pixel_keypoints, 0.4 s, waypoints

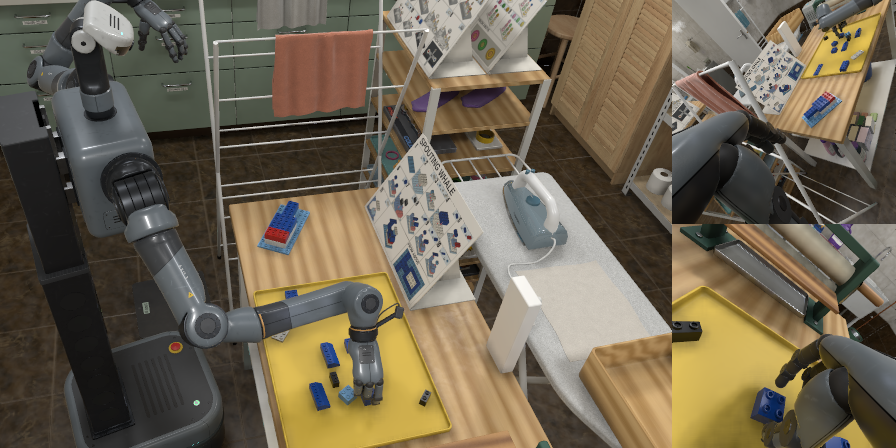R 75 382 1493, -8 73 68, 13 68 -72, 24, tips 17 18 124, 26 74 125, 6 43 75, -13 40 67. L -498 -487 1831, -7 73 68, -92 -30 24, 96, tips 17 13 122, 29 -106 123, 6 -107 125, -18 -107 121. Base. Camera 2129, 7 -73 -68

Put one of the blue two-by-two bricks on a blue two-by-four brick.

R536704505530744499532755511t500510500i500491500m500500500r500500500 L319181500 B500500500
